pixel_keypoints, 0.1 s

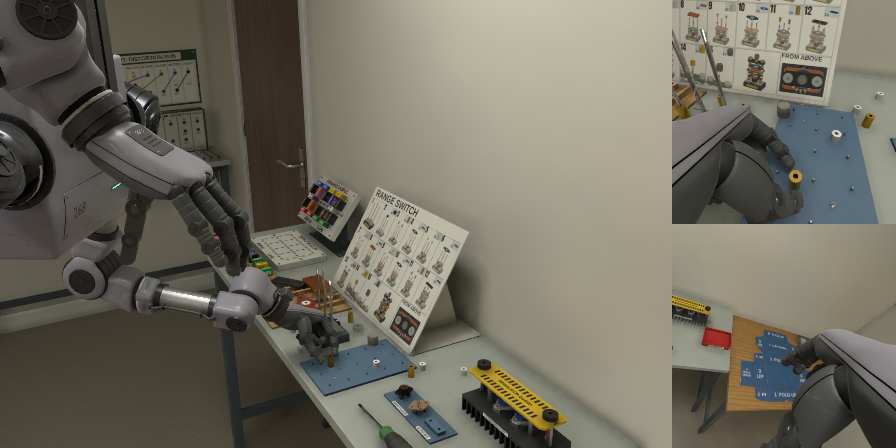R -153 30 646, 4 94 33, 99 0 -12, 96, tips 15 -12 123, 26 105 124, 5 106 125, -16 106 122, -40 102 103. L -21 280 1386, 44 89 -10, -59 20 -78, 13, tips 15 -27 124, 22 -66 126, 5 -44 74, -11 -40 66, -27 -38 59. Base. Camera 752, -4 -94 -33

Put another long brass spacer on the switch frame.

L467622500486701498497692502t500500500i500501499m500500500r500500500l500500500
